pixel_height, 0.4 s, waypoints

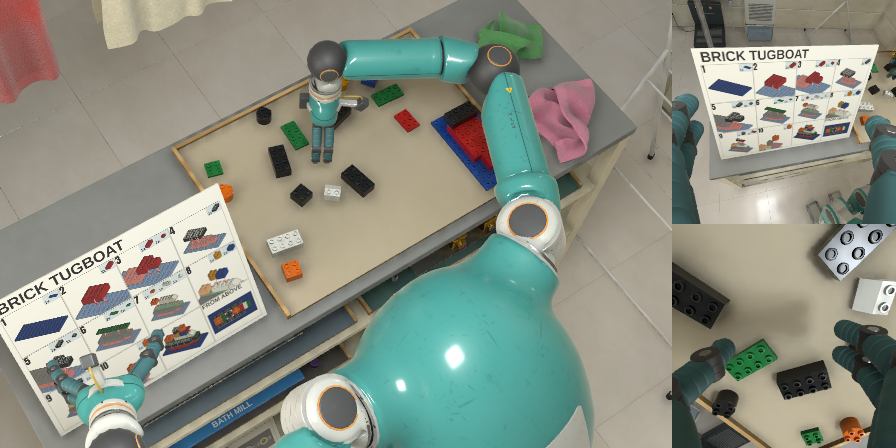R 55 1647 1102, -1 100 -2, 2 -2 -100, 78, tips 0 -48 145, 12 47 146, -12 47 147. L -254 1341 518, -22 58 78, 93 -11 35, 126, tips 0 75 145, 12 -74 147, -12 -74 147. Base. Camera 1720, 4 87 48, 100 -5 0

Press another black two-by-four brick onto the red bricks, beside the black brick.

R280147064501470500501t500500500i500501500m500500500 L106356379500500500500 B500500500
